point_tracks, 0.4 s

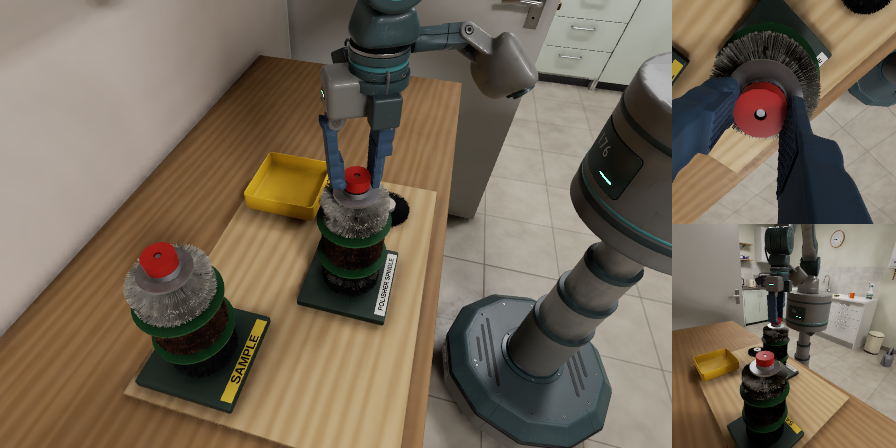R 45 -66 521, 0 68 73, 98 -15 14, 34. Camera 1443, 1 -67 -74
0: (375.0, 90.7, 0.433)
1: (348.9, 176.5, 0.517)
2: (387.6, 171.1, 0.525)

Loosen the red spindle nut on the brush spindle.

0: (367.5, 85.2, 0.440)
1: (354.5, 176.9, 0.516)
2: (367.6, 158.1, 0.543)
